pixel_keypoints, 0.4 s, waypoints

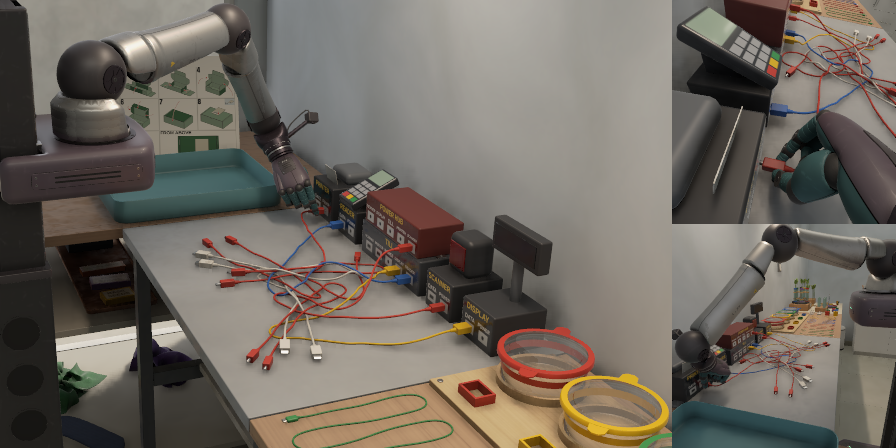R -50 -35 2225, 38 81 45, 20 40 -89, 0, tips 14 37 123, 16 58 125, 6 45 63, -10 43 56, -22 42 51. Base. Camera 799, 4 -93 -36

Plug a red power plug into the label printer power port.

R459411499479473501481478501t508532484i507466481m500500499r500500500l500500500 B500500500
